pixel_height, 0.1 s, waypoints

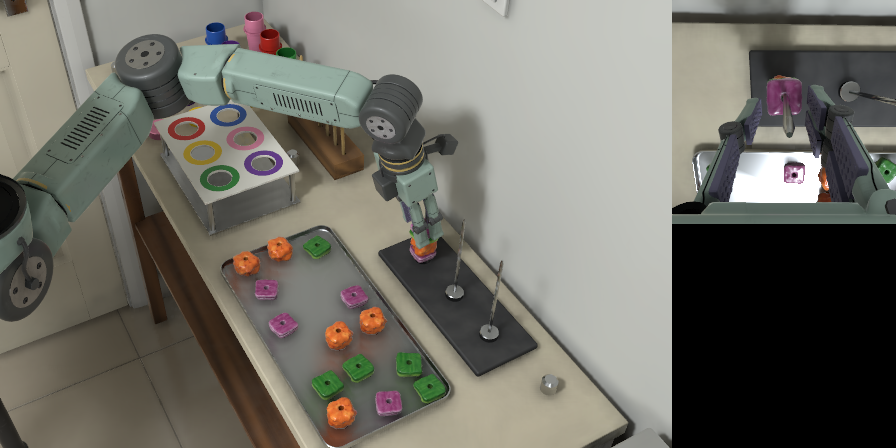R 120 951 969, 21 97 11, 48 0 -88, 44. Base. Camera 1049, 0 70 71, 100 1 0

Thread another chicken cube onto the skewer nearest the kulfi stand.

R335229095500499500500 B500500500
